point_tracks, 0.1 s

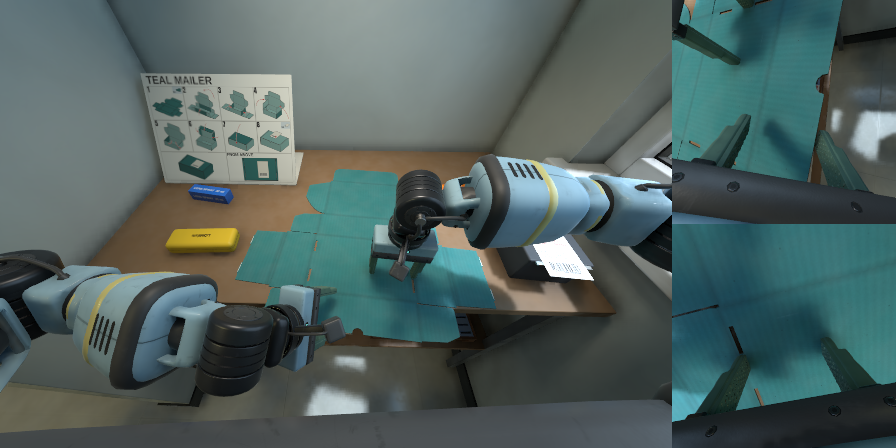R 126 102 497, 0 66 75, -99 -10 9, 80. L -16 171 433, 46 17 87, -10 99 -14, 73. Base. Head -2 49. Camera 455, 0 -66 -75
0: (404.5, 235.2, 0.407)
1: (414.9, 271.4, 0.493)
2: (369.4, 266.3, 0.501)
10: (286.3, 326.1, 0.328)
11: (323.9, 337.0, 0.426)
12: (329.1, 287.1, 0.439)
base: (0.000, 0.000, 0.000)
head: (-0.040, 0.849)

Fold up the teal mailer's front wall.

0: (404.3, 236.2, 0.410)
1: (415.0, 272.1, 0.495)
2: (369.5, 267.1, 0.504)
10: (290.6, 323.3, 0.355)
11: (326.1, 324.8, 0.459)
12: (329.9, 284.4, 0.462)
head: (-0.038, 0.849)
